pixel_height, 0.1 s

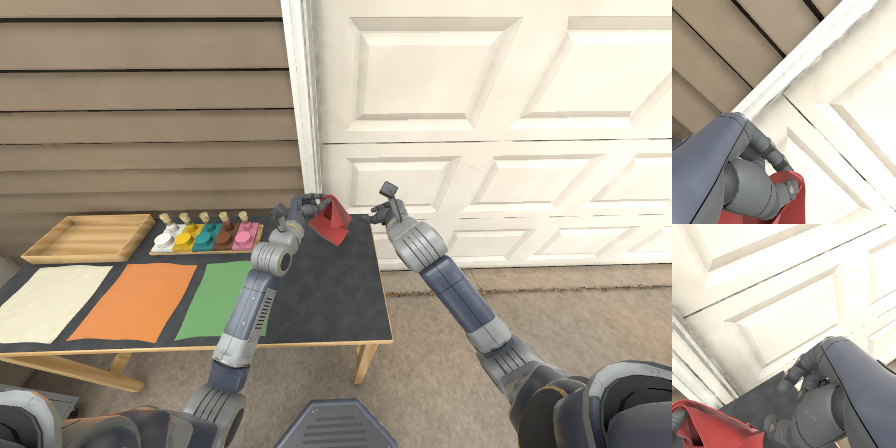R 92 412 437, -57 61 55, 69 0 73, 15, tips 15 26 124, 15 67 126, 6 43 75, -10 40 66, -22 39 60. L -29 410 496, 83 9 54, 55 0 -84, 0, tips 14 -39 124, 16 -53 125, 7 -45 63, -10 -43 56, -22 -42 51. Base. Camera 672, 0 72 70, 100 0 0

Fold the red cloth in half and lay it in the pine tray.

R365210260503504504499t500501500i499500499m500500500r500500500l500500500 L324198262500497500500t502489496i502510497m500501500r500501500l500500500 B500500500
